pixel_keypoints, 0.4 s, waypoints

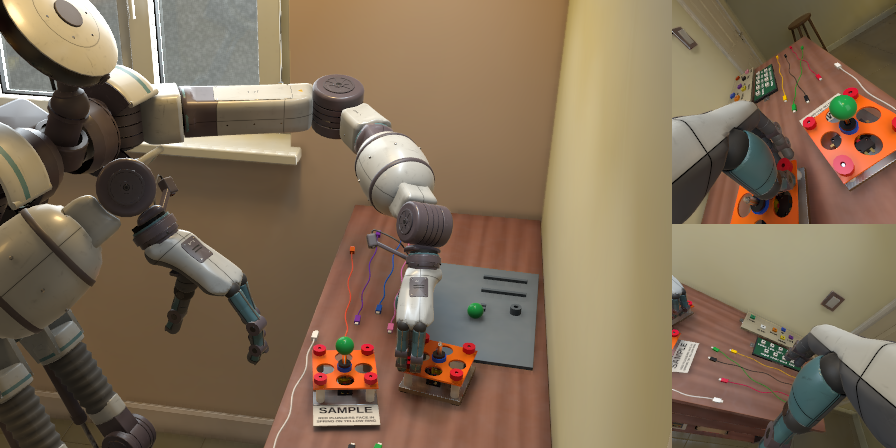R -177 162 1322, -1 89 45, 92 19 -35, 119, tips 21 -14 152, 30 130 154, 6 130 155. L 137 250 1698, -1 90 44, 5 -44 90, 17, tips 21 -39 154, 34 -76 155, 9 -76 155. Base. Camera 1059, 1 -89 -45

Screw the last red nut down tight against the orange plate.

R375556500 L573615500564686502577707498t501506499i500493500m500492499 B500500500
